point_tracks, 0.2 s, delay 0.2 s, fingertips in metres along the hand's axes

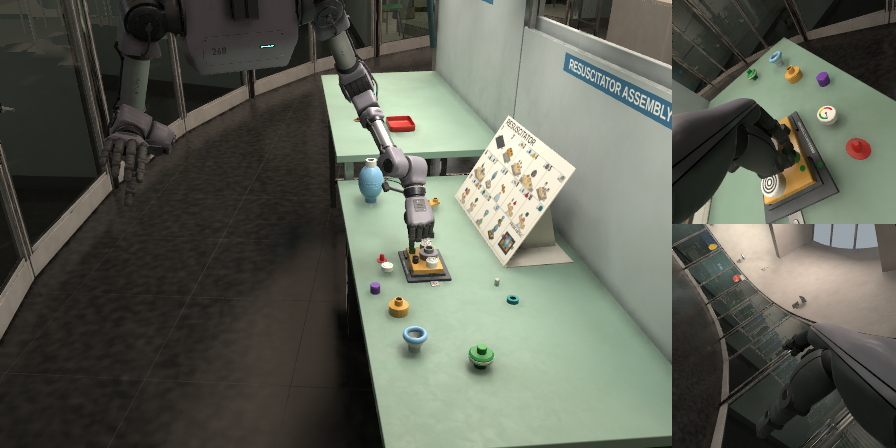R -387 -66 1132, 1 93 -38, 38 -35 -85, 96, tips 15 -12 123, 26 105 124, 5 106 125, -16 106 122, -40 102 103. L 225 59 1759, 2 89 46, -12 -45 89, 0, tips 15 -38 124, 21 -55 125, 5 -45 63, -12 -42 56, -28 -40 52. Base. Camera 916, -2 -89 -45
0: (137.1, 132.4, 1.177)
1: (127.1, 199.6, 1.181)
2: (132.7, 174.8, 1.082)
3 thumb: (0.015, -0.012, 0.123)
4 index: (0.026, 0.105, 0.124)
5 middle: (0.005, 0.106, 0.125)
6 ring: (-0.016, 0.106, 0.122)
7 little: (-0.040, 0.102, 0.103)
10: (413.2, 206.2, 1.704)
11: (411.0, 241.6, 1.768)
12: (412.5, 244.9, 1.750)
13 thumb: (0.015, -0.038, 0.124)
14 index: (0.021, -0.055, 0.125)
15 middle: (0.005, -0.045, 0.063)
16 ring: (-0.012, -0.042, 0.056)
17 little: (-0.028, -0.040, 0.052)
base: (0.000, 0.000, 0.000)

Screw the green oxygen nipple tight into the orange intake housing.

0: (137.4, 132.4, 1.177)
1: (127.4, 199.6, 1.181)
2: (132.9, 174.8, 1.082)
10: (413.6, 206.6, 1.702)
11: (413.9, 242.2, 1.764)
12: (410.5, 245.0, 1.750)
13 thumb: (0.017, -0.051, 0.120)
14 index: (0.020, -0.045, 0.121)
15 middle: (0.005, -0.044, 0.064)
17 little: (-0.027, -0.040, 0.051)
